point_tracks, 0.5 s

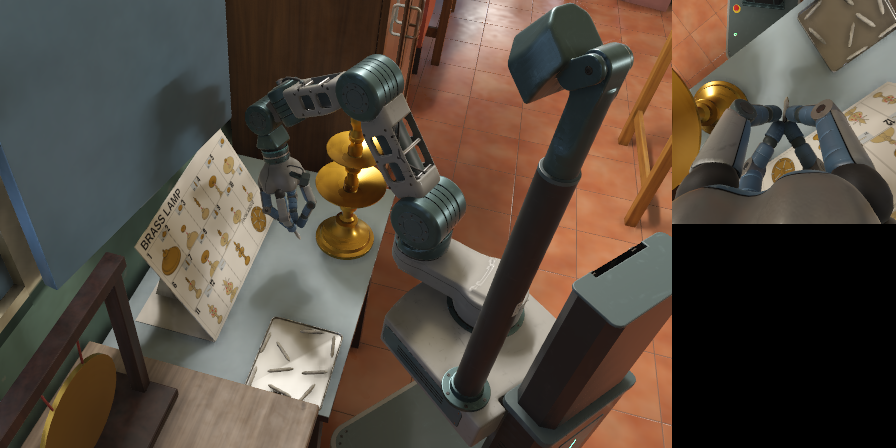R -100 -6 1470, 18 86 48, -98 10 18, 9, tips 0 -17 157, 16 0 157, 0 11 155, -10 0 155. Base. Camera 1217, 7 -69 -72
0: (280.2, 173.8, 1.413)
1: (297.8, 219.9, 1.468)
2: (285.5, 221.2, 1.473)
3: (0.000, -0.017, 0.157)
4: (0.016, 0.000, 0.157)
5: (0.000, 0.011, 0.155)
6: (-0.010, 0.000, 0.155)
base: (0.000, 0.000, 0.000)

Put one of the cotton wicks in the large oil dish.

0: (290.4, 123.9, 1.449)
1: (305.8, 170.3, 1.507)
2: (295.1, 171.5, 1.511)
4: (0.017, 0.000, 0.157)
5: (-0.001, 0.007, 0.153)
6: (-0.005, 0.001, 0.152)
